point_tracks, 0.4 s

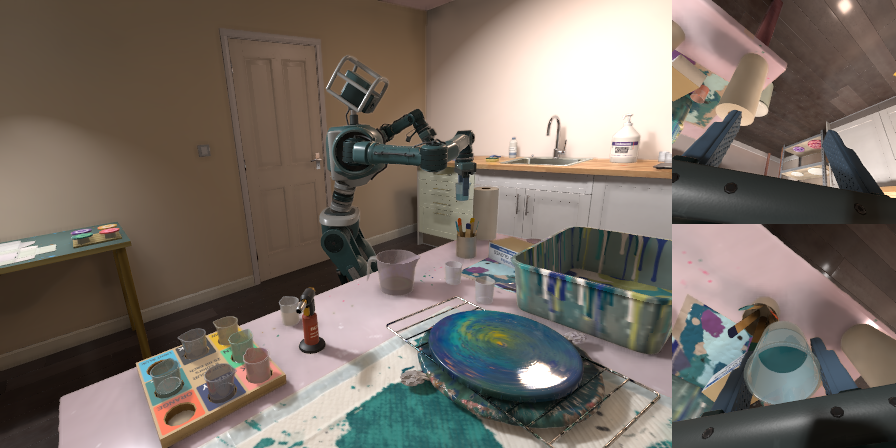R 515 -132 1408, 8 96 26, 9 -27 96, 55. L 501 -354 1727, 52 85 3, 40 -27 88, 87. Base. Camera 539, -7 -96 -26
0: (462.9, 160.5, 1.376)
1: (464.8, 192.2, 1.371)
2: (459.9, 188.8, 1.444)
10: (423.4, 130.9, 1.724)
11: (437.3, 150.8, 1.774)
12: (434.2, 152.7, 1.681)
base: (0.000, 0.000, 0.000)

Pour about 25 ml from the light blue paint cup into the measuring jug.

0: (448.1, 164.1, 1.309)
1: (444.7, 197.2, 1.314)
2: (450.2, 193.7, 1.367)
10: (423.3, 130.9, 1.724)
11: (437.3, 150.7, 1.774)
12: (434.2, 152.7, 1.680)
